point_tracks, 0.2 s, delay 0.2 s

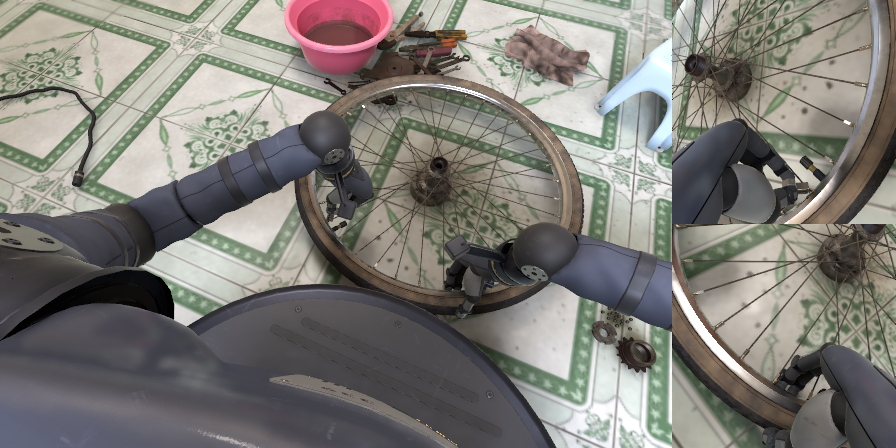R 213 134 654, -17 82 54, 1 -55 83, 35, tips 14 19 124, 23 69 126, 6 69 125, -10 43 56, -22 42 51. L 1 -28 718, -41 44 80, -88 6 -48, 0, tips 13 -38 124, 17 -54 125, 7 -45 62, -11 -43 56, -22 -42 51. Camera 701, 0 -47 -88
0: (482.1, 245.7, 0.589)
1: (459.8, 310.9, 0.632)
2: (451.6, 288.4, 0.677)
3: (0.014, 0.019, 0.124)
4: (0.023, 0.069, 0.126)
5: (0.006, 0.069, 0.125)
6: (-0.010, 0.043, 0.056)
7: (-0.022, 0.042, 0.051)
10: (364.6, 175.4, 0.622)
11: (330.8, 209.0, 0.713)
12: (339.9, 208.6, 0.723)
13: (0.013, -0.038, 0.124)
14: (0.017, -0.054, 0.125)
15: (0.007, -0.045, 0.062)
16: (-0.011, -0.043, 0.056)
17: (-0.022, -0.042, 0.051)

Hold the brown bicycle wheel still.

0: (481.7, 244.5, 0.588)
1: (457.8, 306.4, 0.637)
2: (451.9, 289.8, 0.670)
3: (0.021, 0.057, 0.111)
4: (0.021, 0.049, 0.119)
5: (0.005, 0.052, 0.118)
10: (377.6, 199.3, 0.617)
11: (334.0, 213.4, 0.711)
12: (342.5, 212.5, 0.722)
13: (0.021, -0.070, 0.108)
14: (0.023, -0.023, 0.108)
15: (0.006, -0.045, 0.062)
